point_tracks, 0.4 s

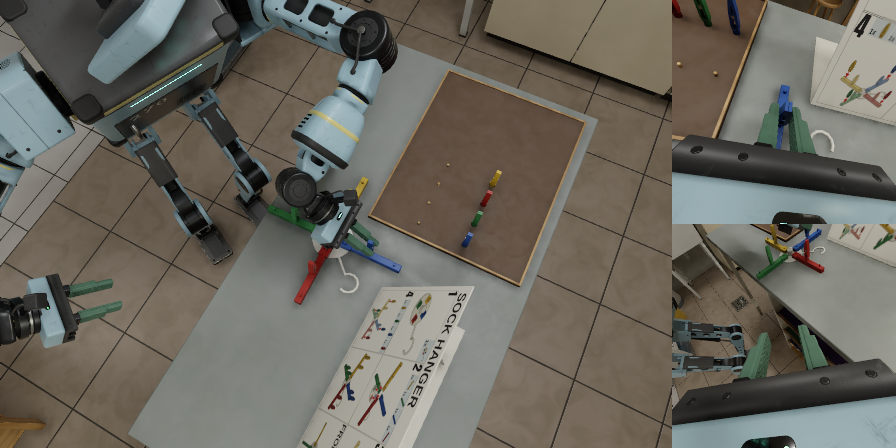R -414 131 923, 73 -16 67, 50 79 -35, 37. L 71 47 1061, 72 57 40, -46 82 -35, 14. Base. Camera 1058, -4 -39 -92
0: (35.2, 313.0, 0.843)
1: (103.5, 281.7, 0.934)
2: (114.3, 307.9, 0.913)
10: (327.4, 212.4, 1.013)
11: (365.1, 252.4, 1.055)
12: (372.2, 238.8, 1.067)
base: (0.000, 0.000, 0.000)

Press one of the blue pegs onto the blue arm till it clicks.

0: (35.2, 313.1, 0.843)
1: (103.5, 281.7, 0.934)
2: (114.3, 308.0, 0.913)
10: (328.4, 215.4, 1.025)
11: (367.0, 252.0, 1.070)
12: (371.2, 244.0, 1.077)
